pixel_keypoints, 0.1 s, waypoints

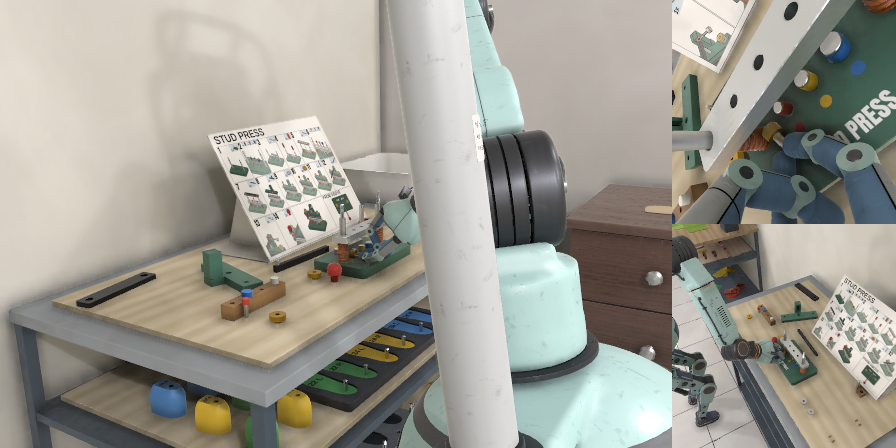R 57 56 1348, -68 56 47, 61 79 -7, 14, tips 0 29 101, 7 4 145, -8 5 144. Base. Camera 441, -3 -97 -25

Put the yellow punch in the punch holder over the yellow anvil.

R571490500524535500530546500t500500500i493500497m505501498 B500500500
